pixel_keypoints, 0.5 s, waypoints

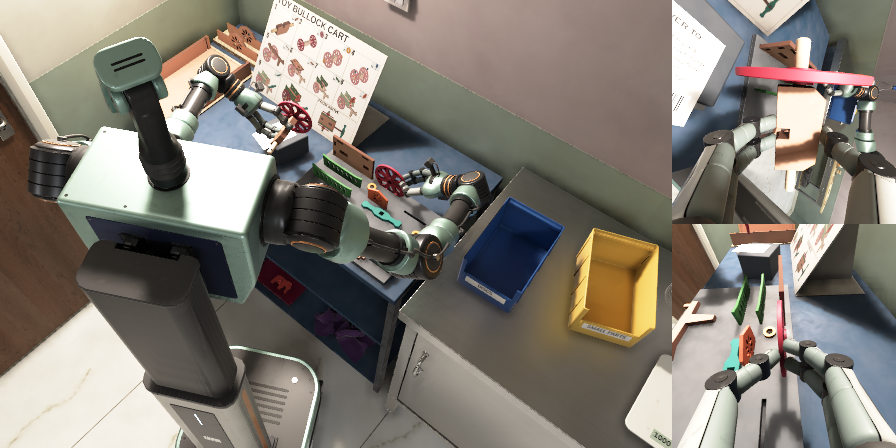R 199 -118 1608, -62 -13 77, 65 -63 42, 2, tips 0 -12 145, 12 7 147, -12 7 147. L -158 -262 1602, 72 62 32, 56 -23 -80, 42, tips 0 45 146, 12 -14 146, -12 -14 146. Base. Camera 1367, 0 -56 -83

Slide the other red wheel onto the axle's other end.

R603432486569430488572426486t500522488i500483492m500485491 L410316500447354504439363496t500476496i500516493m500516493 B500500500
